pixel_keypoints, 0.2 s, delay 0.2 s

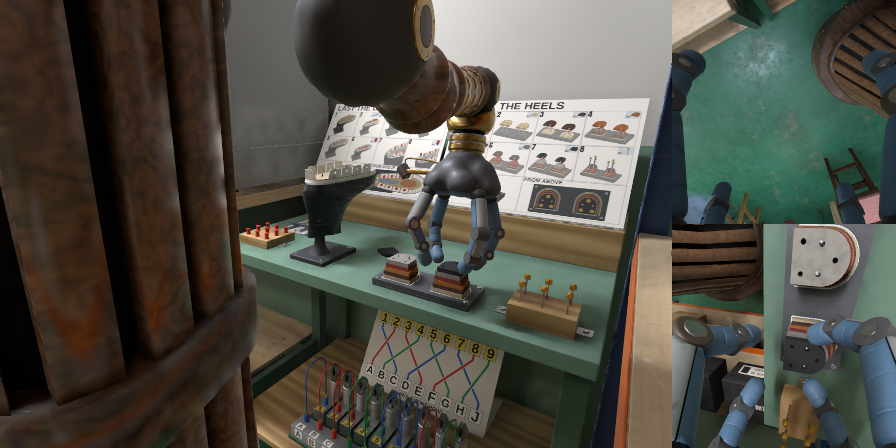R 199 59 681, -11 99 7, 97 10 21, 72, tips 0 -45 179, 46 -1 179, -1 46 179, -45 0 179. L -452 -175 795, 0 96 27, 95 8 -29, 195, tips 0 110 179, 110 0 179, 0 -110 179, -110 0 179. Base. Camera 321, 0 -96 -27

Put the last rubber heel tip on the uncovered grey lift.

R621438503586537501636543506t500499500i500500500m502501500r499500500 L267275500t500500500i500500500m500500500 B500500500
